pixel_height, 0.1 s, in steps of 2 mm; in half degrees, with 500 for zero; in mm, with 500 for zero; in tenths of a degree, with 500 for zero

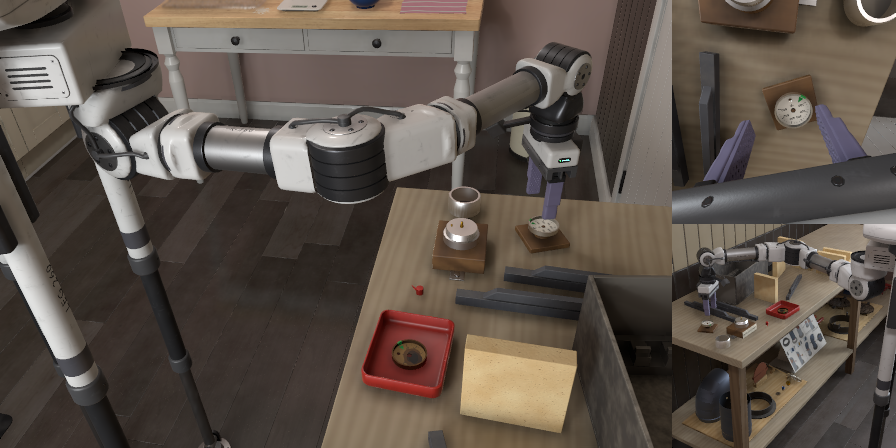R 294 596 843, 0 100 0, -9 0 100, 63. Base. Camera 1489, -4 59 80, 100 7 0

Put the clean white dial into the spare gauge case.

R545202438500496500500 B500500500
